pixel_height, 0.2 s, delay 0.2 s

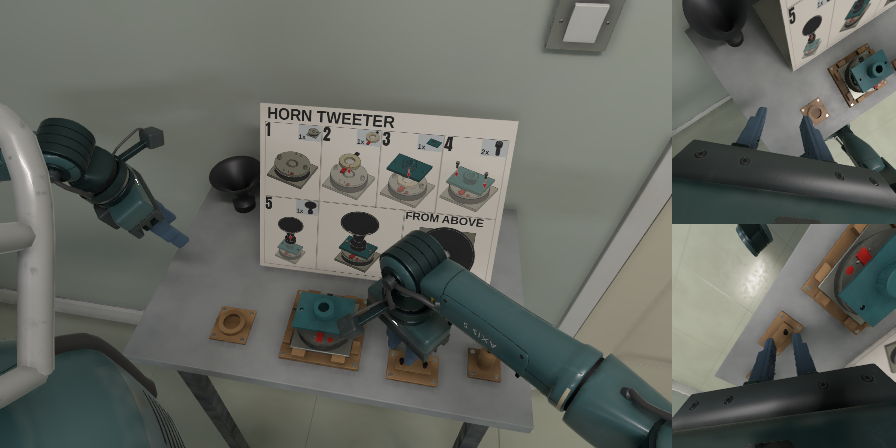R 71 639 323, 1 100 0, -62 0 78, 24. L -281 536 483, 31 93 20, 55 0 -84, 47. Base. Camera 709, -3 74 67, 100 5 0

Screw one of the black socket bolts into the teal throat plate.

R402349066500499500500 L172227173500500500500 B500500500
